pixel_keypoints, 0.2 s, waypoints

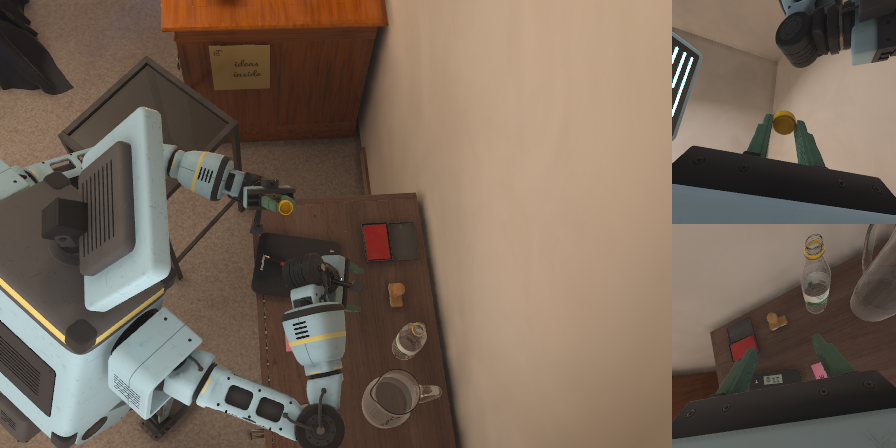R 47 151 1610, 53 24 81, -8 97 -24, 77. L -115 -40 1532, 40 21 -89, 91 -5 40, 31. Camera 1754, 9 -38 -92

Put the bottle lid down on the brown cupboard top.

R489571481512551486511611491 L430457500457471499437472501
